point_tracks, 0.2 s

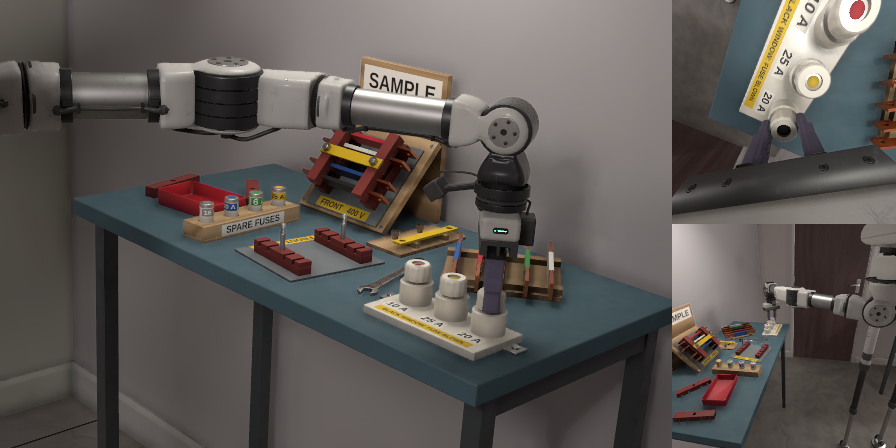R 199 94 1437, -6 95 30, 11 -29 95, 34. Camera 573, 5 -95 -30
0: (499.4, 206.5, 1.401)
1: (490.5, 303.7, 1.411)
2: (489.5, 288.7, 1.463)

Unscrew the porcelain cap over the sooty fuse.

0: (499.6, 205.0, 1.401)
1: (490.3, 297.4, 1.427)
2: (490.0, 291.9, 1.446)
